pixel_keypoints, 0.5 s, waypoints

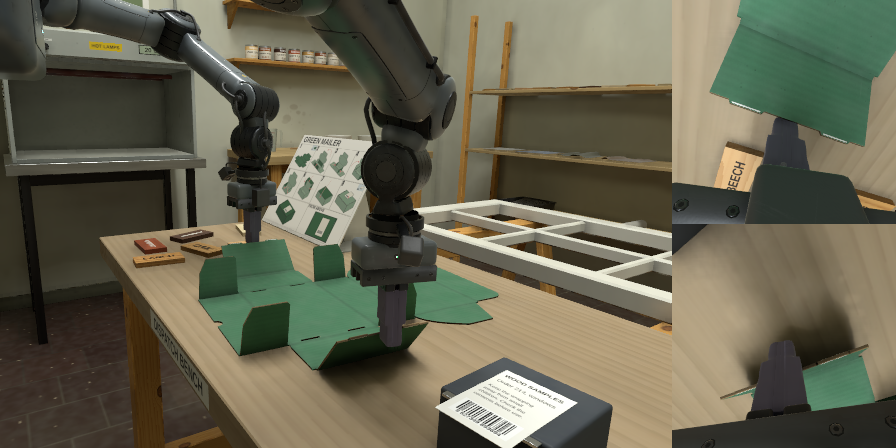R 69 138 636, -1 98 21, -96 4 -26, 0. L -182 31 1095, -4 97 24, -77 12 -63, 0. Camera 339, 2 -98 -22

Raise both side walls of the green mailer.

R529502587532627585519629586 L427441443421529440432526444
